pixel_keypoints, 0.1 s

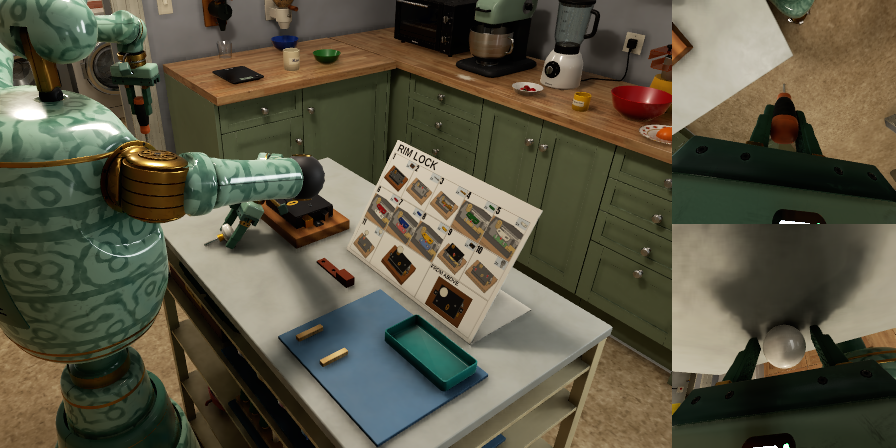R -277 30 1451, -55 80 25, 34 49 -80, 70. L -521 -307 1515, 0 86 51, -99 -8 13, 28. Base. Camera 797, 0 -86 -52

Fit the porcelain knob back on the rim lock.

R416461499391509489394523511 L298262500303328499310328501 B500500500
